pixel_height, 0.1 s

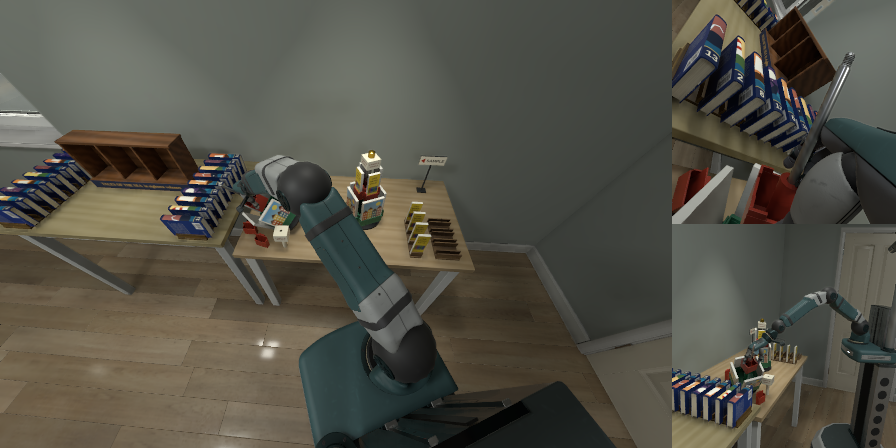R -353 640 655, 0 97 25, -78 -15 60, 49, tips 15 3 124, 14 91 125, 6 43 78. Base. Head -19 50. Camera 873, 0 77 64, 100 0 0

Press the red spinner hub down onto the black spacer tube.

R249200228500501501501t500501500i500500500m500500502 B500500500 E500500
